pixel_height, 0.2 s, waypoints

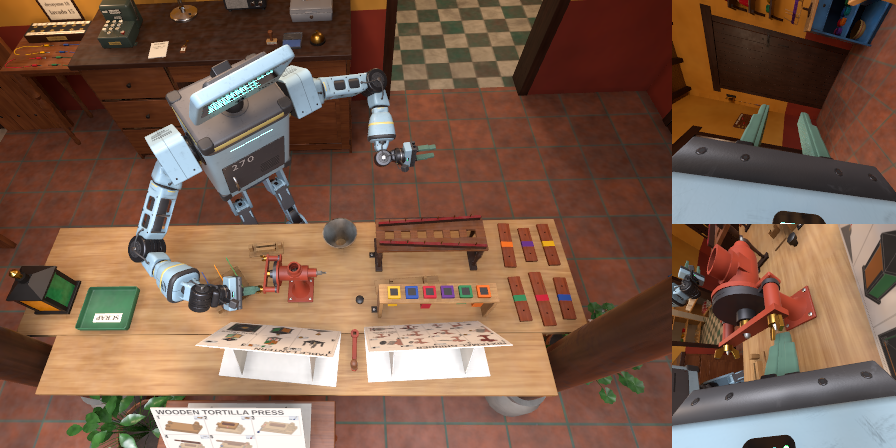R -347 1306 521, 73 58 36, 0 53 -85, 0. L 336 1272 1105, 99 -2 12, 2 100 2, 42. Base. Camera 1454, -4 86 51, 100 5 0

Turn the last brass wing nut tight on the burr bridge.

R257286152500500500501 L431150181 B500500500
